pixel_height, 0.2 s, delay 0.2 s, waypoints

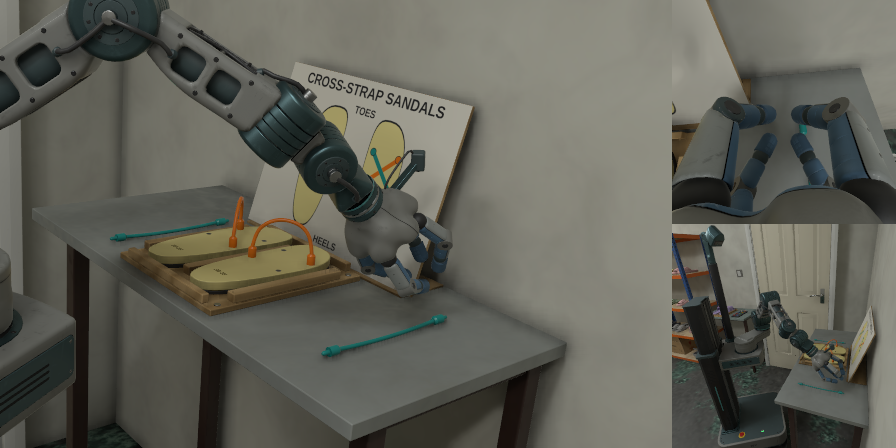R 158 414 1135, 58 67 46, 2 55 -83, 32, tips 0 -26 157, 25 0 157, 0 25 157, -25 0 158. Base. Camera 490, 3 30 95, 100 -10 0

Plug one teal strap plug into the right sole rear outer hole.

R437281068509496481501i501500500m500500500r499500500 B500500500
